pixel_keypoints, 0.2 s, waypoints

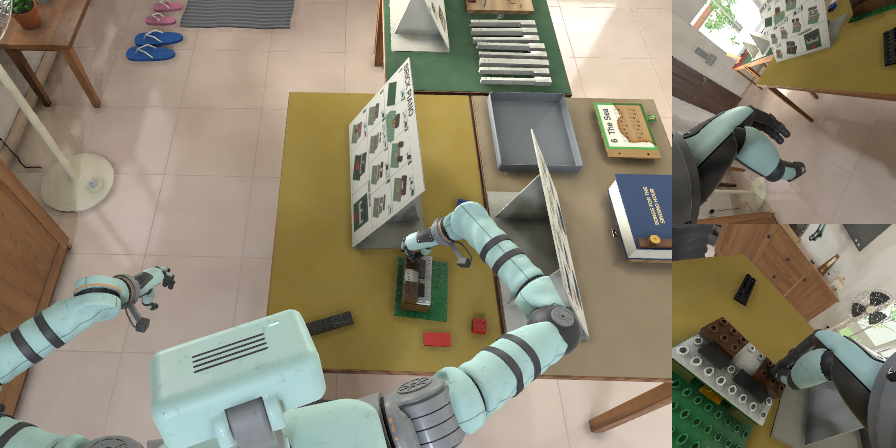R 187 82 1289, 0 51 86, -99 -12 7, 0, tips 10 39 102, 17 39 104, 3 42 105. L -371 151 1140, 0 52 86, -40 79 -47, 39, tips 12 -13 104, 18 -65 105, 3 -65 105. Base. Camera 2014, 0 -52 -86

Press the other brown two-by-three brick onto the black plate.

R583516507t506524487i499483490m501490494 L309567500317624498335585501t500500500i500499500m500499500 B500499501
